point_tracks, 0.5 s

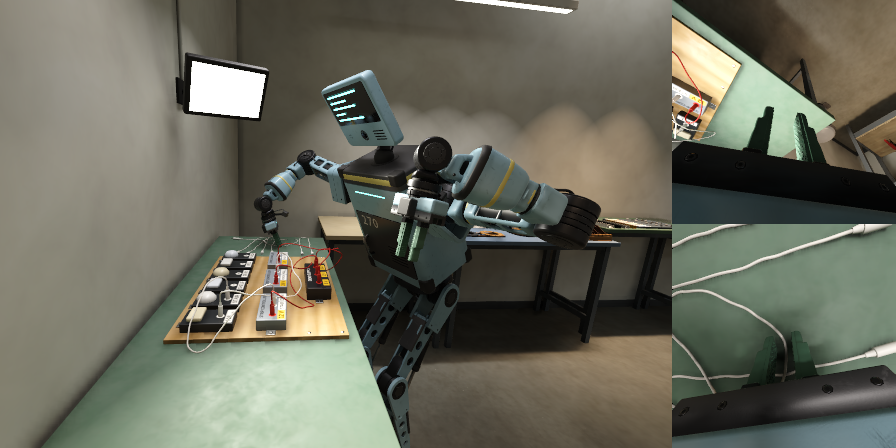R -272 97 1581, 32 91 25, 14 22 -97, 20. L 151 62 697, -22 97 10, 54 20 -82, 27. Base. Camera 443, 5 -98 -21
0: (269.1, 220.3, 1.550)
1: (278.4, 242.0, 1.600)
2: (278.2, 244.3, 1.561)
10: (420.4, 196.9, 0.685)
11: (414.5, 255.4, 0.678)
12: (398.8, 249.3, 0.716)
base: (0.000, 0.000, 0.000)

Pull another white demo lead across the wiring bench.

0: (269.1, 220.9, 1.551)
1: (278.3, 243.1, 1.591)
2: (278.2, 244.3, 1.572)
10: (420.2, 196.9, 0.685)
11: (414.3, 255.4, 0.678)
12: (398.6, 249.4, 0.716)
